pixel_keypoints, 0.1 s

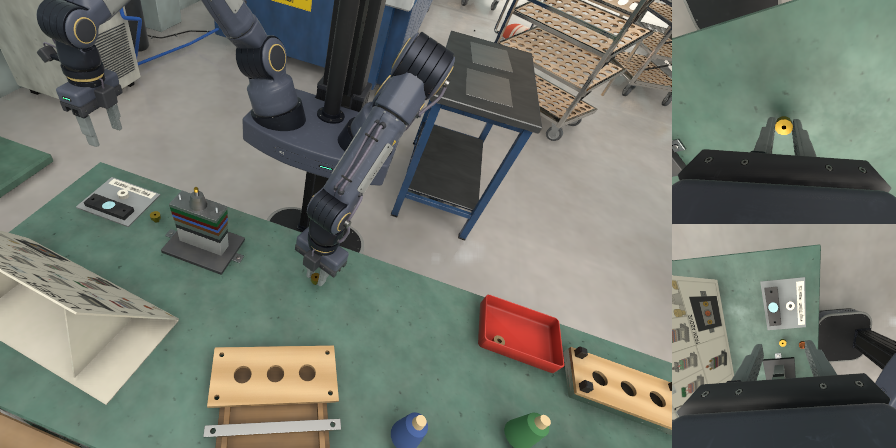R -503 -200 826, -16 67 72, 30 -67 68, 60. L -46 124 899, -15 66 73, 79 53 -31, 24. Base. Camera 1576, 16 -67 -73

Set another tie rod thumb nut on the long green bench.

R252284500 L485532508483582511476575503 B500500500
